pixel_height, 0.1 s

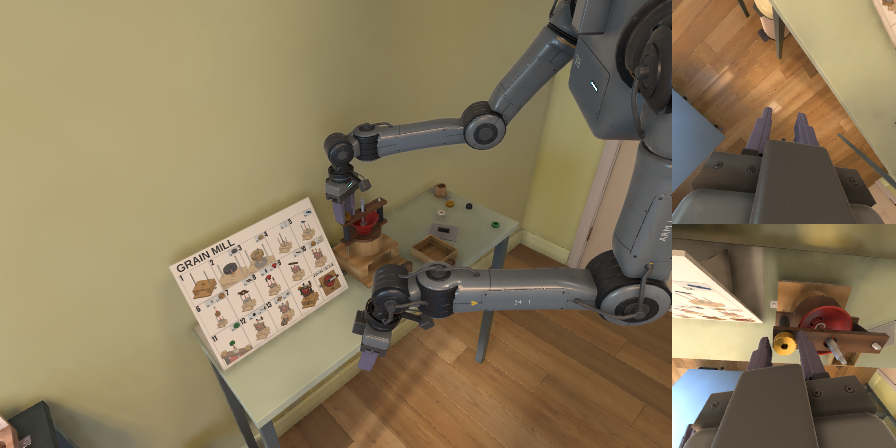R -35 693 983, 0 100 0, 58 0 81, 39. L -1 741 538, -25 97 5, 19 0 98, 34. Base. Camera 908, -5 59 80, 100 9 0

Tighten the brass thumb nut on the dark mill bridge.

R344214215500500500480 L366354167
